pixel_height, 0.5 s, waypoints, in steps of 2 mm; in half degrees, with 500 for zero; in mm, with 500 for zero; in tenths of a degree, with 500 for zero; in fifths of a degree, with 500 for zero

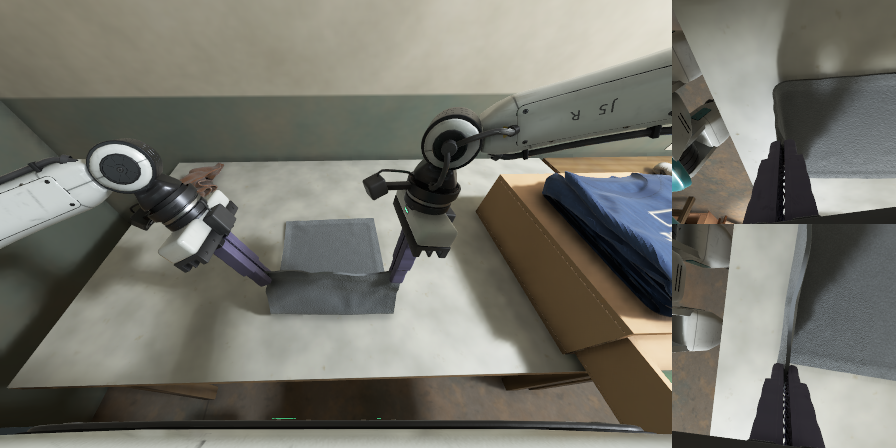R 116 388 212, -9 98 -16, -2 16 99, 3. L -139 388 207, 47 87 -14, -1 16 99, 3. Base. Head 0 49. Camera 1333, 0 75 66, 100 0 0

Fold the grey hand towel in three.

R390260464483500499499 L268262464484499500497 B500500500
